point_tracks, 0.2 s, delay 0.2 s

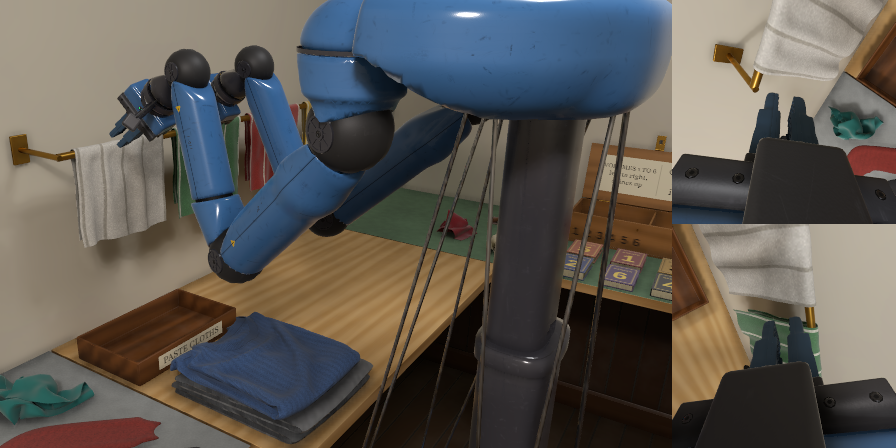R -310 -213 1341, -69 40 60, -48 -88 3, 12. L -405 -167 1201, -70 40 60, 58 81 13, 12. Base. Camera 769, 2 -94 -33
0: (221.7, 93.0, 1.270)
1: (192.1, 129.3, 1.341)
2: (184.8, 116.0, 1.342)
10: (154.5, 102.3, 1.129)
11: (126.5, 141.8, 1.203)
12: (115.9, 127.7, 1.198)
base: (0.000, 0.000, 0.000)

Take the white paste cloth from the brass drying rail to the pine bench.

0: (215.0, 79.7, 1.265)
1: (185.3, 116.2, 1.337)
2: (178.1, 102.7, 1.337)
10: (148.3, 88.5, 1.127)
11: (119.0, 128.7, 1.199)
12: (110.9, 113.6, 1.199)
